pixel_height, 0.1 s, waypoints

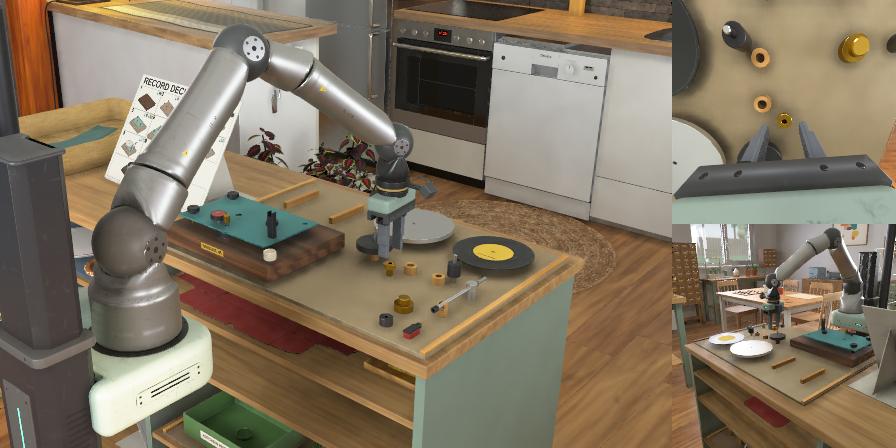R 118 711 1593, 0 100 0, -57 0 -82, 42. Base. Camera 784, 0 38 92, 100 -1 0

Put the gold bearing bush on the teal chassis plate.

R390257050 B500500500
